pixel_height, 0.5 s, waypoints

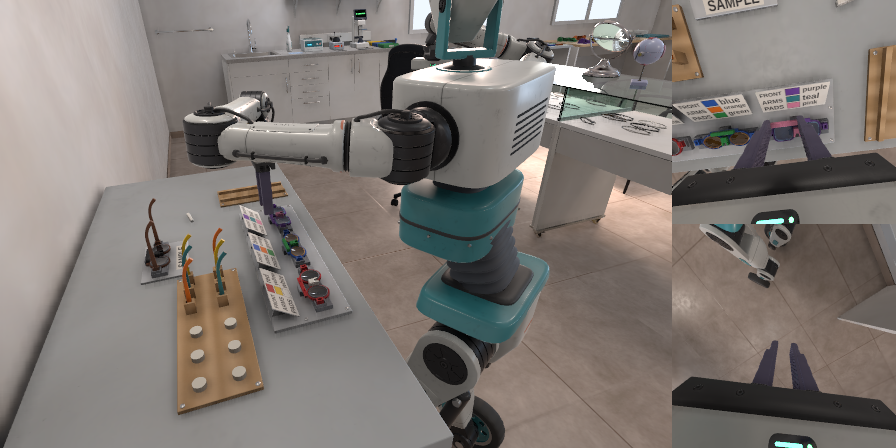R 282 316 1245, 0 100 -1, -92 1 40, 22. L -197 460 950, 0 100 -1, -33 1 94, 48. Base. Camera 534, -2 48 88, 100 3 0

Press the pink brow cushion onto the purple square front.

R430115218500500500500 L270206055501500500490
